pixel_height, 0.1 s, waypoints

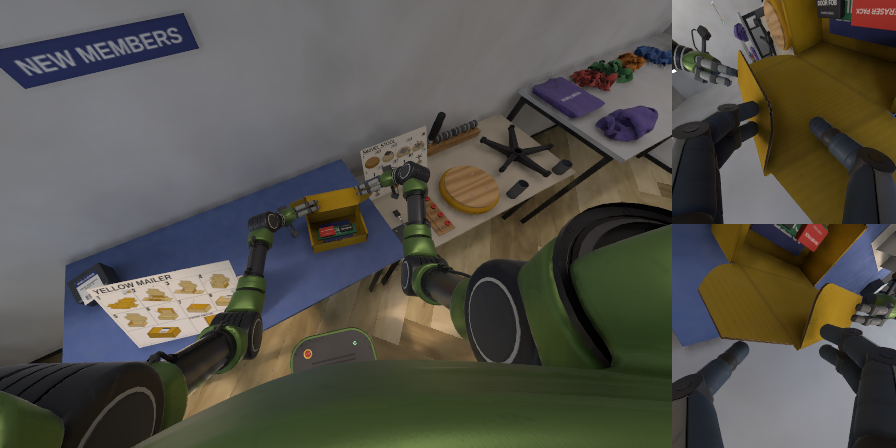R 110 769 606, -79 60 13, -46 -44 -77, 72, tips 0 -45 146, 12 44 147, -12 44 147. L -96 803 526, 78 27 56, -48 83 27, 50, tips 0 35 145, 12 -33 146, -12 -33 147. Base. Camera 992, 0 87 49, 100 0 0

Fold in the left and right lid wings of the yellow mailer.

R363189202506503503501t500500500i500500500m500500500 L310206190497500501501t500502500i500498500m500503499 B500500500
